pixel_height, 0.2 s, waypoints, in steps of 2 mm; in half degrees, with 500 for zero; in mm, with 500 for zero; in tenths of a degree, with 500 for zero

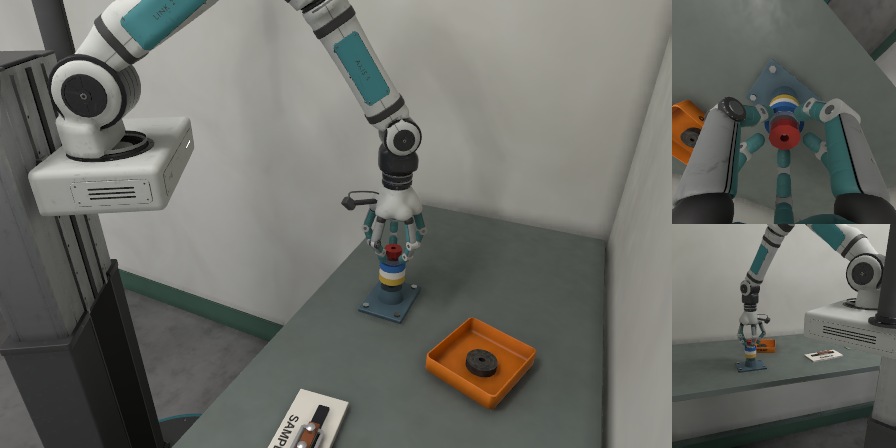R 117 516 864, 0 100 0, 68 0 73, 51, tips 0 -34 146, 32 -10 146, 20 27 147, -20 27 147, -32 -10 146. Base. Camera 1501, 0 47 89, 100 1 0

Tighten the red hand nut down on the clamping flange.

R392248493500447500501i500500500m500500500r500500500l499500500
